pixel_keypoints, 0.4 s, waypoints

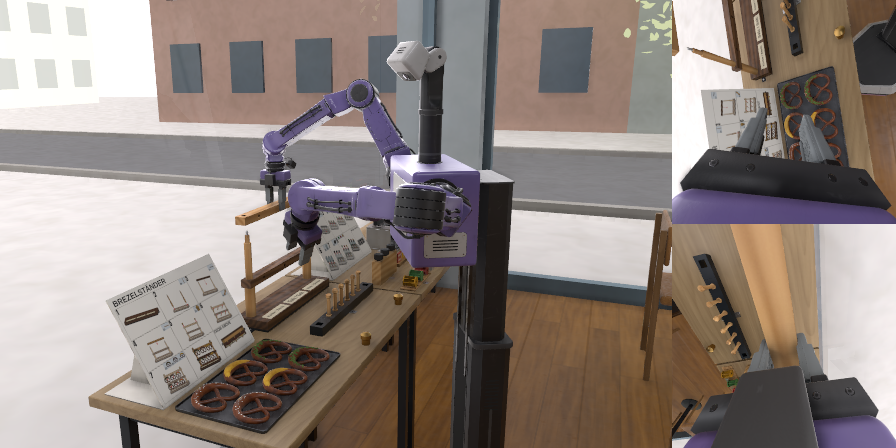R -204 -62 2045, 0 97 25, -91 -10 40, 36. L -97 72 1522, -16 65 75, 59 67 -45, 46. Base. Camera 792, -1 -97 -24

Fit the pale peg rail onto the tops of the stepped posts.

R441426501448479502436477500 L467495500469554500454527500 B500500500
